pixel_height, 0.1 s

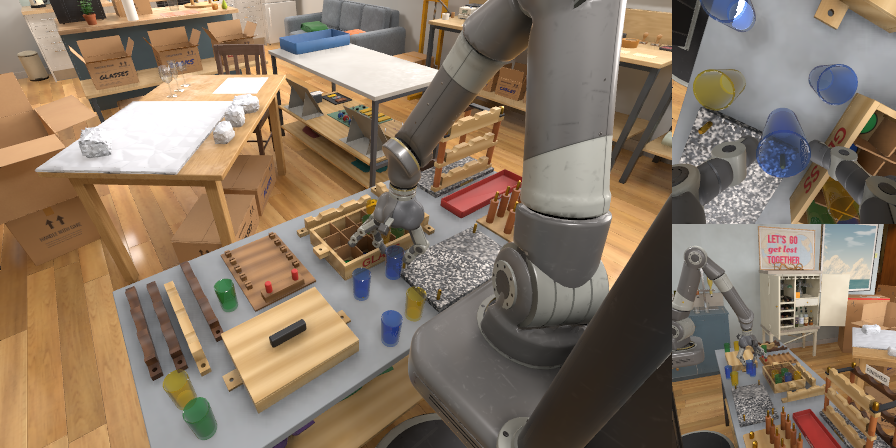R 131 634 693, -2 100 2, -83 -2 55, 43, tips 0 -35 175, 30 108 169, 0 31 178, -30 108 169. Base. Camera 784, -2 62 79, 100 3 0

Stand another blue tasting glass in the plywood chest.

R389236179499492500485t500515496i500492505m500479493r500492505 B500500500
